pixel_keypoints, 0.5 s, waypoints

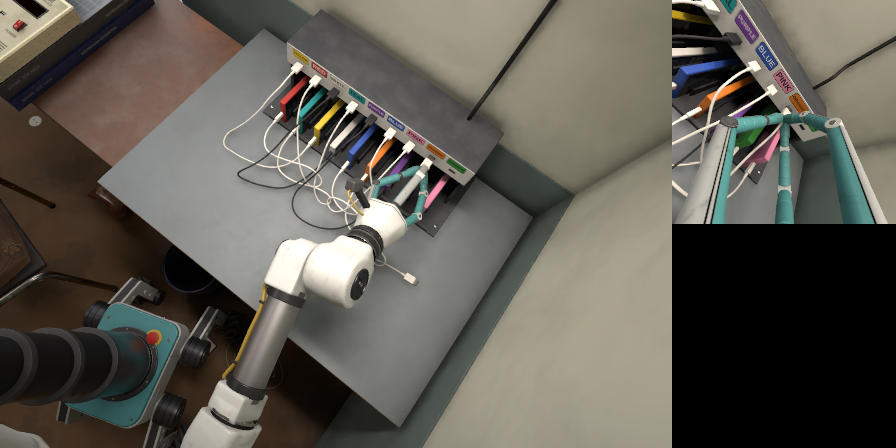R 158 -97 773, 53 -59 61, 84 31 -44, 0, tips 0 -7 199, 3 2 198, -6 5 199. Base. Camera 841, 8 -31 -95

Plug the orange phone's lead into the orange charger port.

R555473502579417502589420501t500506498i494496497m508494497 B500499500
